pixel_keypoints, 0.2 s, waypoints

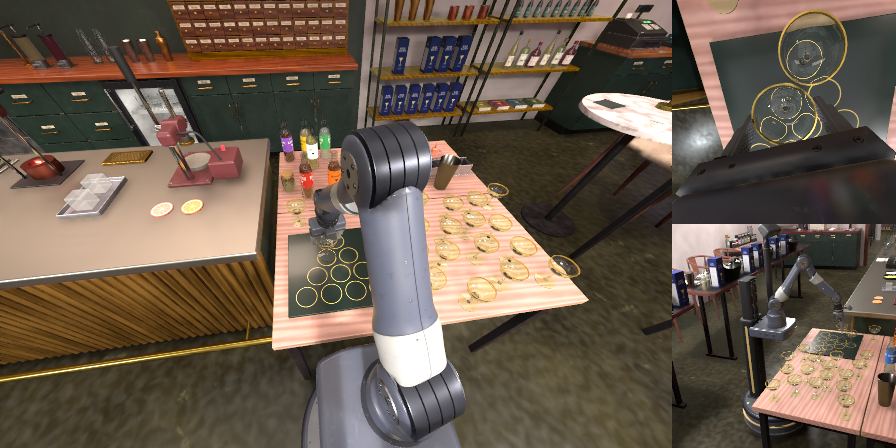R -35 50 819, -6 51 86, 95 -23 21, 82. Base. Head -7 48. Camera 777, 0 -67 -74

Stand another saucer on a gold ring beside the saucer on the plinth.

R490499517477529516502519513 B500500500
